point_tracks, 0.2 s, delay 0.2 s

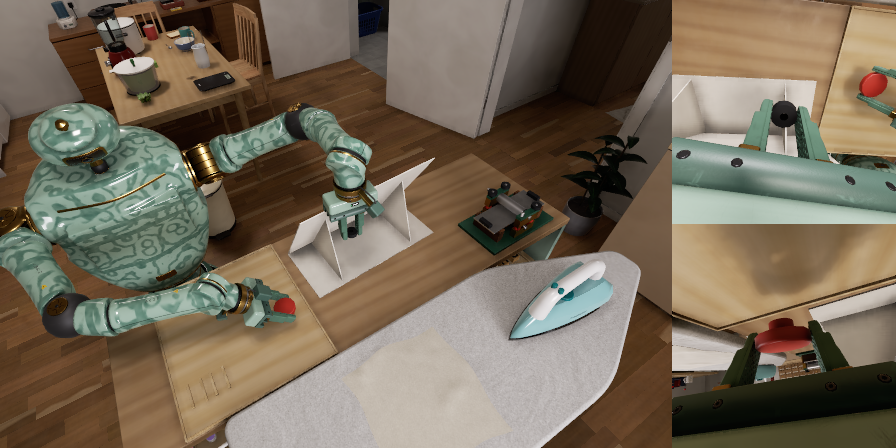R -125 211 942, 70 29 65, -36 -65 67, 54. L 36 17 875, 5 70 72, -92 31 -23, 27. Base. Camera 889, -6 -69 -72
0: (244.3, 299.3, 0.864)
1: (289.5, 318.8, 0.917)
2: (281.6, 295.3, 0.967)
10: (349.0, 191.6, 0.789)
11: (341.2, 233.5, 0.870)
12: (359.4, 227.3, 0.880)
base: (0.000, 0.000, 0.000)

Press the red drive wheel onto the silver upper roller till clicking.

0: (229.9, 280.6, 0.787)
1: (274.4, 301.3, 0.860)
2: (262.9, 282.4, 0.900)
10: (349.0, 191.5, 0.789)
11: (346.4, 231.7, 0.873)
12: (354.3, 229.0, 0.878)
